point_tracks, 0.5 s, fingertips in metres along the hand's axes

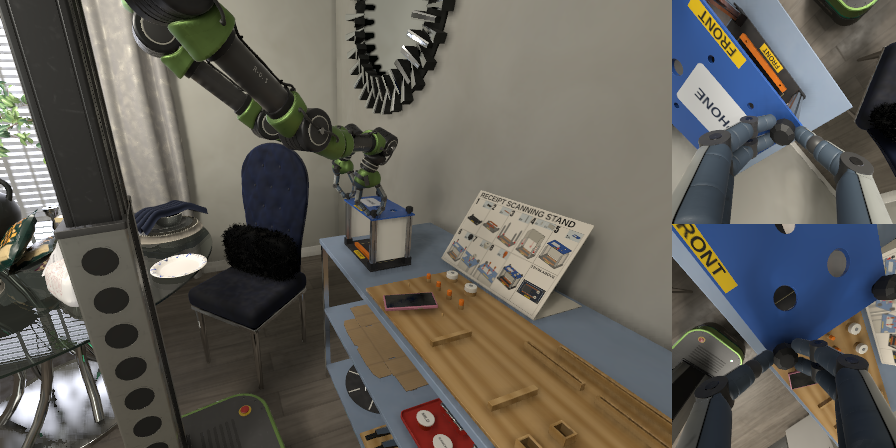R 130 -46 1139, 21 93 31, 97 -16 -19, 19, tips 0 -18 145, 12 17 146, -12 18 146. L 50 -126 1362, 20 95 25, -88 6 47, 19, tips 0 19 145, 12 -17 146, -12 -17 146. Base. Camera 582, -2 -94 -34
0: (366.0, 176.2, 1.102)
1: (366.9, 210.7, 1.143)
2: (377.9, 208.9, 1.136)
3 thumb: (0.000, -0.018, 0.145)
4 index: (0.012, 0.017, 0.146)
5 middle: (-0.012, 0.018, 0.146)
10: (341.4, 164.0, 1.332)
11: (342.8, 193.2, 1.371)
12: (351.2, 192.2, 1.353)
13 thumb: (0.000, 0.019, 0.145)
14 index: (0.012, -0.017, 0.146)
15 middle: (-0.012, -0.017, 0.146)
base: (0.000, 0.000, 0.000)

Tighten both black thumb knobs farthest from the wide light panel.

0: (371.3, 174.9, 1.121)
1: (371.5, 209.4, 1.152)
2: (373.6, 210.1, 1.129)
3 thumb: (0.000, -0.012, 0.143)
4 index: (0.012, 0.010, 0.145)
5 middle: (-0.012, 0.013, 0.145)
10: (347.6, 163.4, 1.344)
11: (347.4, 192.6, 1.375)
12: (346.9, 193.0, 1.351)
13 thumb: (0.000, 0.011, 0.142)
14 index: (0.012, -0.012, 0.145)
15 middle: (-0.012, -0.010, 0.144)
